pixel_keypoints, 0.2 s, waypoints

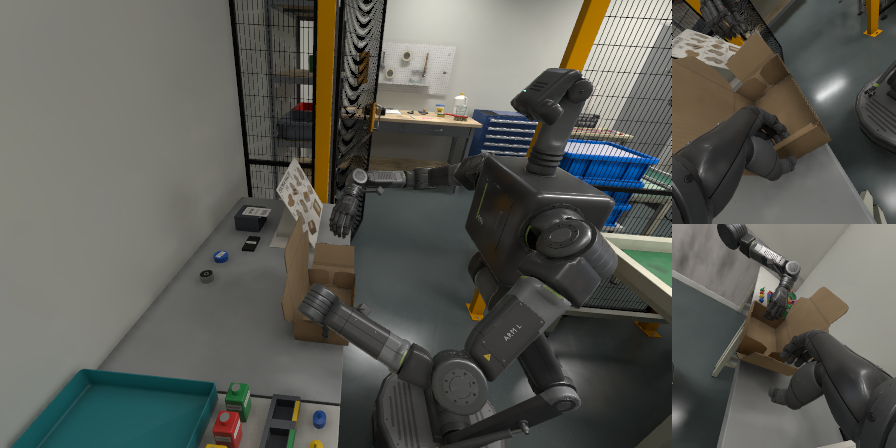R 34 34 1107, -15 97 19, -30 14 -94, 48, tips 15 16 124, 21 78 125, 4 78 125, -12 79 122, -28 81 109. L -26 294 840, -5 87 49, -7 49 -87, 26, tips 15 -26 124, 21 -67 125, 4 -68 125, -12 -67 121, -28 -70 109. Base. Camera 1523, 5 -87 -49

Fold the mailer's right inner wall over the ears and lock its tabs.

R512469529508516518504517507t500500500i500500500m500500500r500500500l500500500 L492607500489667496491644504t500500500i500500500m500500500r500500500l500500500 B500500500
